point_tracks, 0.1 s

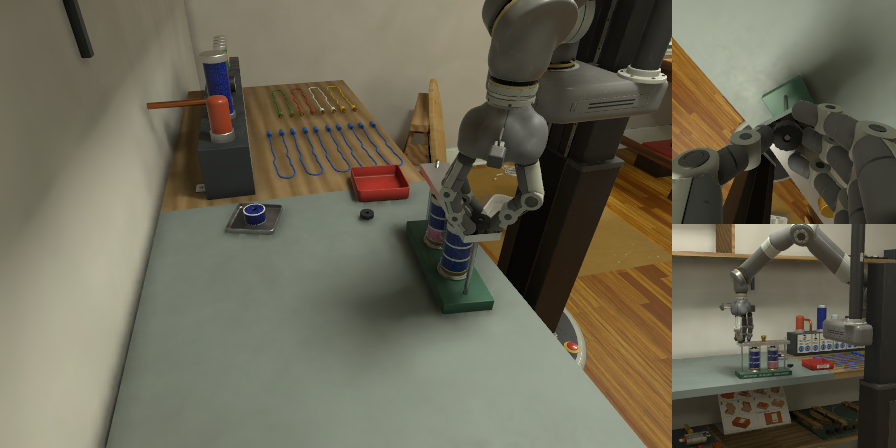R 227 -14 655, 1 83 56, -90 -24 37, 26, tips 0 -22 175, 30 16 176, 0 27 178, -30 16 176. Base. Camera 548, -1 -83 -56
0: (499.3, 140.8, 0.587)
1: (498.9, 217.5, 0.647)
2: (468.1, 210.7, 0.663)
3: (0.000, -0.022, 0.175)
4: (0.030, 0.016, 0.176)
5: (0.000, 0.027, 0.178)
6: (-0.030, 0.016, 0.176)
base: (0.000, 0.000, 0.000)

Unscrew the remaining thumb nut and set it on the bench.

0: (497.3, 140.4, 0.588)
1: (491.5, 213.3, 0.656)
2: (471.3, 213.8, 0.655)
3: (0.000, -0.010, 0.171)
4: (0.030, 0.015, 0.176)
5: (0.000, 0.014, 0.175)
6: (-0.030, 0.014, 0.176)
